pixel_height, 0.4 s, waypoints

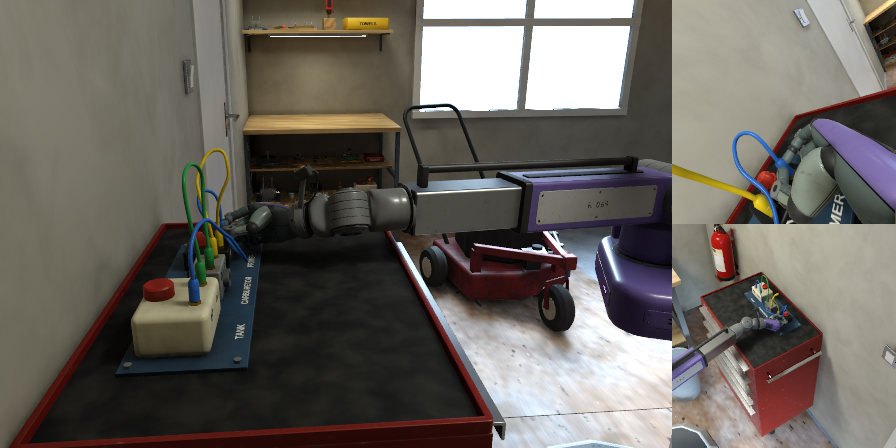R -205 308 912, -88 23 -41, -41 7 91, 0, tips 18 37 104, 20 57 103, 7 33 70, -8 28 64, -17 31 56. Camera 363, 0 31 95, 100 1 0

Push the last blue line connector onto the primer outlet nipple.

R217230055500500500501t504519486i503484488m500500500r500500499l500500501
